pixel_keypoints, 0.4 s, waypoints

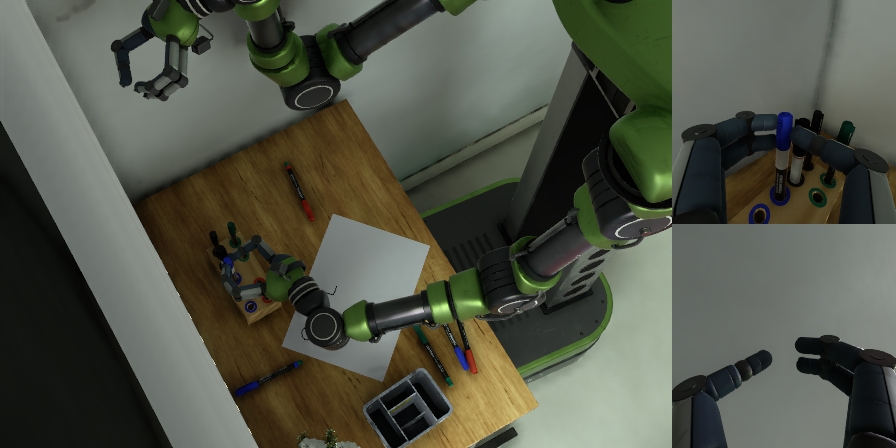R -290 -190 1461, -48 87 -5, 78 40 -49, 22, tips 0 -20 130, 12 19 130, -12 19 130. L -208 72 1919, -96 -25 12, 28 -89 36, 10, tips 0 14 129, 12 -13 130, -12 -13 130. Base. Camera 1962, -1 -36 -93

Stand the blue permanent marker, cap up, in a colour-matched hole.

R338192500286292501308309499t500500500i500500500m500501500 L450585509391553508388568510t500495498i500504498m500504498 B500500500
